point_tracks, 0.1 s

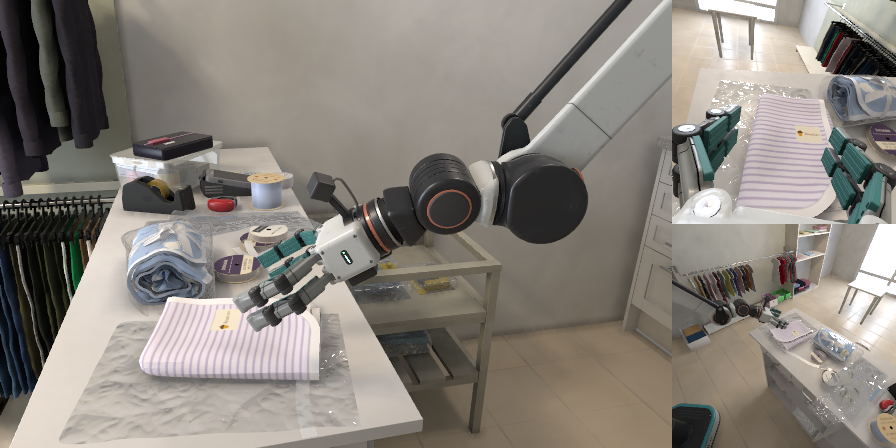R -93 80 675, -85 45 28, 11 -36 93, 104. Camera 429, 1 -93 -36
0: (342.4, 244.4, 0.642)
1: (248.1, 312.6, 0.618)
2: (271.4, 265.1, 0.733)

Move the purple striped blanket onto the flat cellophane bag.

0: (328.6, 263.7, 0.642)
1: (235.7, 329.2, 0.626)
2: (258.5, 283.4, 0.727)
